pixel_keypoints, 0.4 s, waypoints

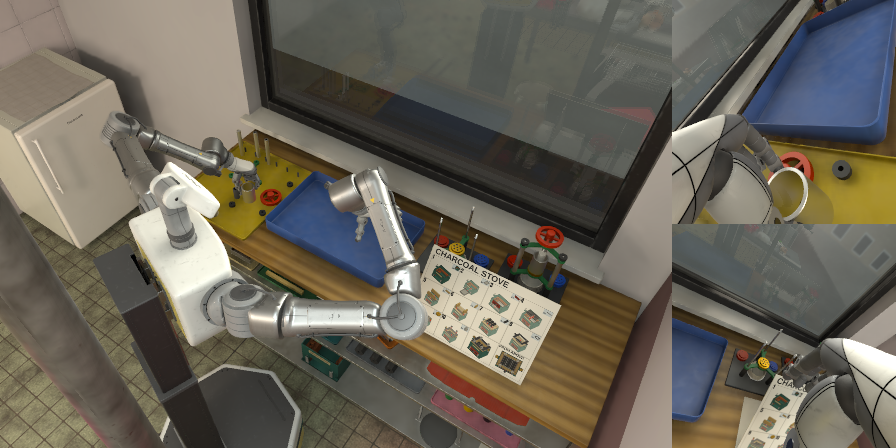R 108 8 1552, 1 68 74, 82 -43 39, 104, tips 9 -10 133, 25 112 135, 6 113 135, -11 113 131. L -350 -145 2194, 0 67 74, -97 17 -15, 29, tips 13 -18 134, 17 -78 135, 7 -47 71, -11 -45 63. Base. Camera 2407, -1 -67 -74

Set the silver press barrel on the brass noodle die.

R539457500t500500500m500500500r500500500 L412379470412416471420413472t502476496i503524494m500499497r500498498 B500500500
